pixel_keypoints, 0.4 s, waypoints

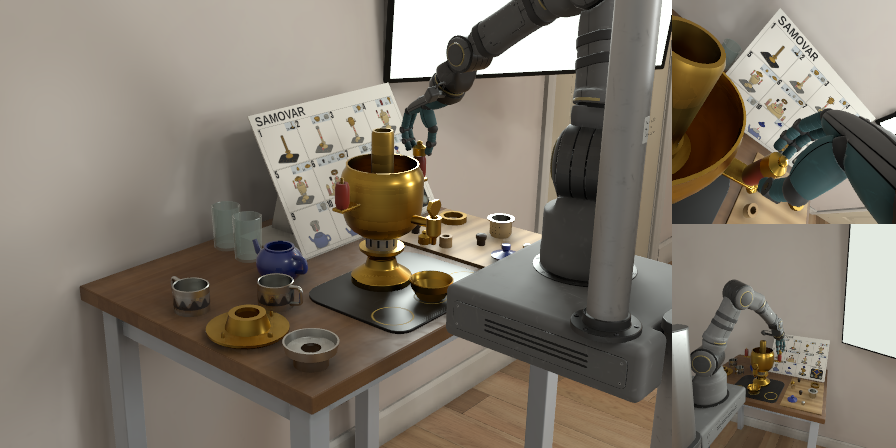R 155 -142 1803, 0 94 34, -60 -27 75, 33, tips 13 16 104, 20 62 105, 5 62 105. Base. Camera 730, -1 -94 -35

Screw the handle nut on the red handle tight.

R583289500595389501569380499t500499500i500500500m501501500 B500500500
